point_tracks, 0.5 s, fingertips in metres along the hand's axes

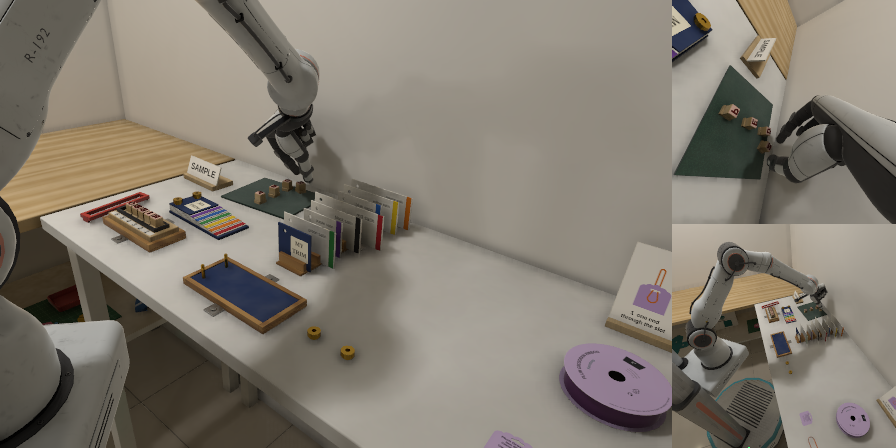R -74 -125 1105, 36 65 67, -58 -41 71, 11, tips 30 42 177, 30 91 178, 8 57 91, -14 53 84, -30 53 77. Base. Camera 444, 4 -90 -44
0: (279.7, 127.0, 1.025)
1: (306.1, 170.5, 1.094)
2: (298.9, 166.0, 1.116)
3 thumb: (0.030, 0.042, 0.177)
4 index: (0.030, 0.091, 0.178)
5 middle: (0.008, 0.057, 0.091)
6 ring: (-0.014, 0.053, 0.084)
7 little: (-0.030, 0.053, 0.077)
base: (0.000, 0.000, 0.000)

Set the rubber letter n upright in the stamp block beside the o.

0: (278.8, 127.4, 1.025)
1: (305.3, 170.8, 1.094)
2: (298.0, 166.2, 1.116)
6 ring: (-0.014, 0.053, 0.083)
7 little: (-0.029, 0.053, 0.077)
